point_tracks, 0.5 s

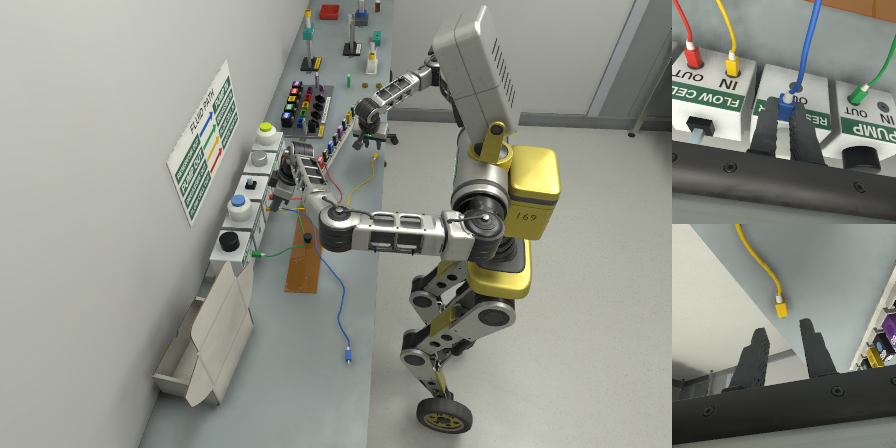R 128 -274 1586, 15 33 93, -95 -21 23, 32. L -176 -55 1326, -40 59 70, -11 73 -68, 13. Base. Camera 1047, -3 -69 -72
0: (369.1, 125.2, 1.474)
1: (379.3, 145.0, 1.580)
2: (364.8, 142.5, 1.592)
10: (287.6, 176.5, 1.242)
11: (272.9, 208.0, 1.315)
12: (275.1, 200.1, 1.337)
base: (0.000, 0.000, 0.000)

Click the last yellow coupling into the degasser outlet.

10: (286.2, 194.3, 1.273)
11: (272.3, 222.6, 1.350)
12: (273.6, 217.8, 1.363)
